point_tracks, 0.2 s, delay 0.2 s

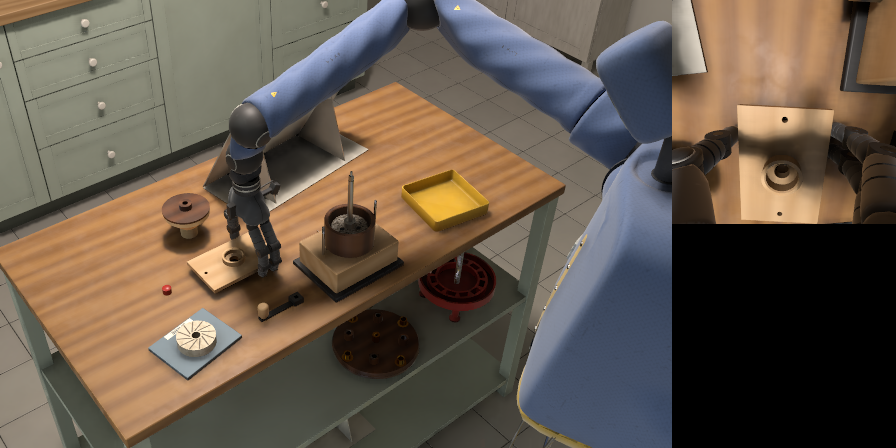R -193 58 1853, -2 76 66, 62 52 -59, 115, tips 0 -69 177, 15 68 179, -15 68 178. Camera 2122, 1 -76 -64
0: (247.2, 208.0, 1.775)
1: (233.9, 232.8, 1.893)
2: (266.8, 264.8, 1.814)
3: (0.000, -0.069, 0.177)
4: (0.015, 0.068, 0.179)
5: (-0.015, 0.068, 0.178)

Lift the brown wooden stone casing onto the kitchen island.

0: (248.4, 197.2, 1.752)
1: (233.2, 222.2, 1.873)
2: (269.1, 256.5, 1.787)
3: (0.000, -0.075, 0.177)
4: (0.015, 0.073, 0.179)
5: (-0.015, 0.073, 0.178)
